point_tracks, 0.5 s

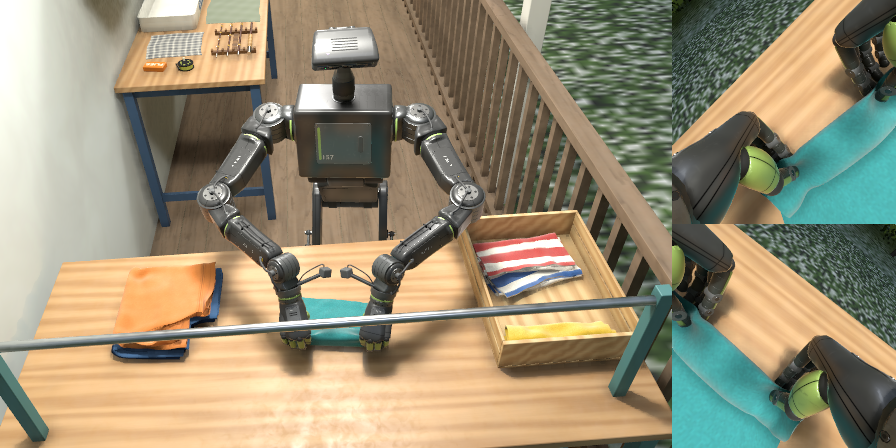R -76 308 1597, 13 62 77, 14 76 -64, 3, tips 17 29 124, 17 48 124, 4 47 126, -13 48 122, -28 49 110. L 79 309 1588, -6 61 79, 24 -76 61, 4, tips 17 -29 124, 19 -49 125, 3 -48 126, -13 -47 121, -28 -49 109. Base. Camera 2119, -3 -75 -66
0: (298.0, 316.8, 1.505)
1: (305.8, 335.9, 1.605)
2: (306.7, 343.7, 1.590)
3: (0.017, 0.029, 0.124)
4: (0.017, 0.048, 0.124)
5: (0.004, 0.047, 0.126)
6: (-0.013, 0.048, 0.122)
7: (-0.028, 0.049, 0.110)
10: (369.8, 318.5, 1.494)
11: (366.1, 337.0, 1.596)
12: (364.2, 345.1, 1.581)
13: (0.017, -0.029, 0.124)
14: (0.019, -0.049, 0.125)
15: (0.003, -0.048, 0.126)
16: (-0.013, -0.047, 0.121)
17: (-0.028, -0.049, 0.109)
base: (0.000, 0.000, 0.000)

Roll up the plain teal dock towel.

0: (297.4, 310.2, 1.503)
1: (304.9, 338.9, 1.585)
2: (305.5, 344.7, 1.570)
3: (0.017, 0.051, 0.117)
4: (0.020, 0.035, 0.119)
5: (0.005, 0.040, 0.122)
6: (-0.013, 0.047, 0.122)
7: (-0.028, 0.050, 0.110)
10: (370.6, 311.5, 1.492)
11: (366.0, 339.9, 1.576)
12: (364.5, 345.8, 1.561)
13: (0.018, -0.052, 0.117)
14: (0.019, -0.035, 0.119)
15: (0.004, -0.041, 0.122)
